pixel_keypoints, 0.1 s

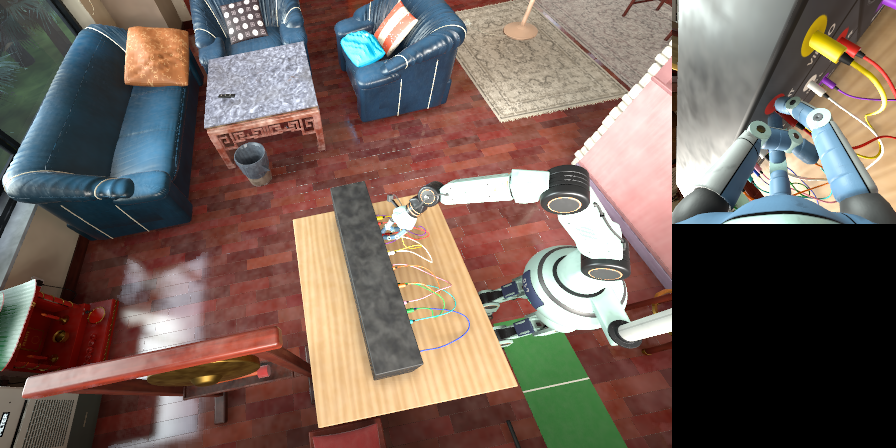R 194 36 1162, -49 54 68, 85 14 51, 21, tips 0 28 102, 10 -9 147, -12 -6 148. Base. Camera 1254, -9 -51 -86

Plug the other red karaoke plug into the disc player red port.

R569487500546512503552513497t500500500i490500495m515493489
